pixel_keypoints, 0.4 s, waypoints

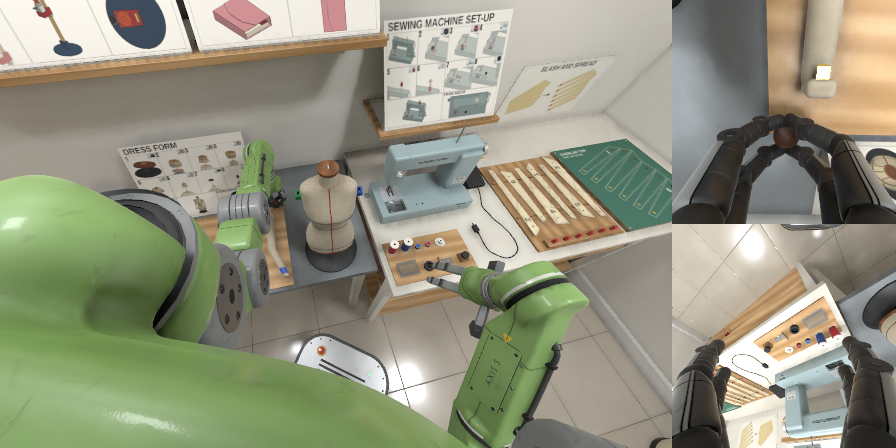R 301 142 559, 15 19 97, -92 -34 21, 126, tips 18 -74 147, 18 74 147, -18 74 147, -18 -74 147. L -245 -89 973, 0 52 85, -98 18 -11, 0, tips 20 7 145, 18 -6 145, -18 -4 146, -18 8 147. Base. Camera 1599, 0 -52 -85

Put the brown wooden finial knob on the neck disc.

R668581391675598413604559417t500500500i500500500m500500500r500500500 L428422446t499490495i500517491m500519490r500480490 B500500500
